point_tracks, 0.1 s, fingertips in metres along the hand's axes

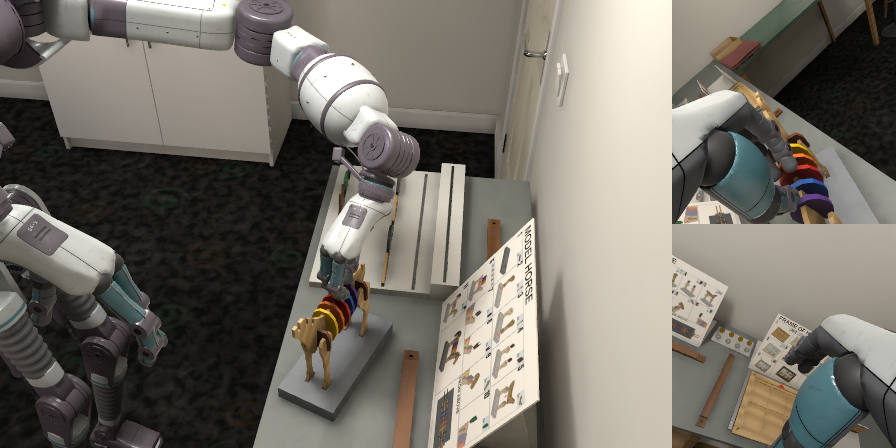R -269 115 824, 2 76 65, 95 18 -24, 119, tips 21 -14 152, 30 130 154, 6 130 155. L 12 104 1338, -2 78 62, 48 -54 69, 16, tips 21 -40 154, 33 -76 154, 9 -76 155. Base. Camera 1152, -2 -76 -65
0: (66.6, 246.5, 0.746)
1: (41.1, 312.7, 0.841)
2: (149.9, 339.3, 0.807)
3 thumb: (0.021, -0.014, 0.152)
4 index: (0.030, 0.130, 0.154)
5 middle: (0.006, 0.130, 0.155)
10: (343.5, 229.0, 1.264)
11: (346.4, 274.8, 1.351)
12: (337.0, 286.4, 1.326)
13 thumb: (0.021, -0.040, 0.154)
14 index: (0.033, -0.076, 0.154)
15 middle: (0.009, -0.076, 0.155)
base: (0.000, 0.000, 0.000)

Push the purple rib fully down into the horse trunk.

0: (66.5, 246.6, 0.746)
1: (41.0, 312.8, 0.841)
2: (149.8, 339.3, 0.807)
10: (343.5, 231.3, 1.265)
11: (346.3, 276.9, 1.351)
12: (337.0, 288.5, 1.327)
13 thumb: (0.021, -0.039, 0.153)
14 index: (0.034, -0.076, 0.154)
